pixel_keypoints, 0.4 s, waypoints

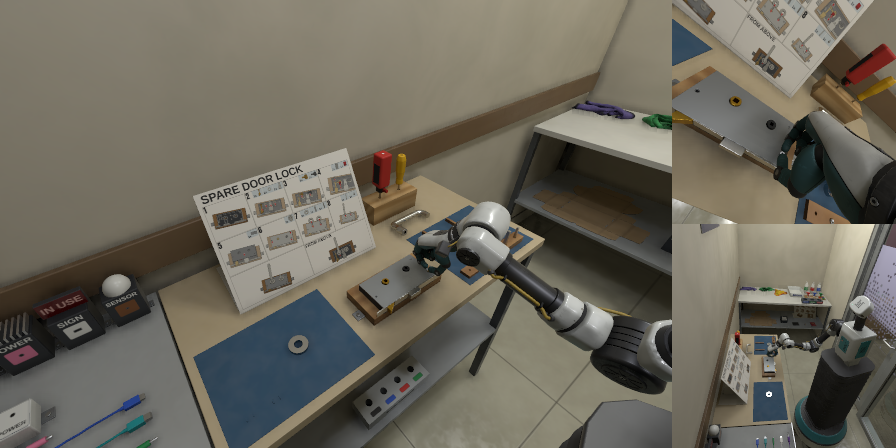R 232 115 824, 3 81 58, -58 -46 67, 0, tips 18 35 107, 19 54 107, 6 45 64, -10 42 57, -22 41 52. Base. Camera 1452, -3 -79 -61

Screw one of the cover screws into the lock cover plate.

R598510499t500503498i500497498m500500500r500500500l501499501 B500500500
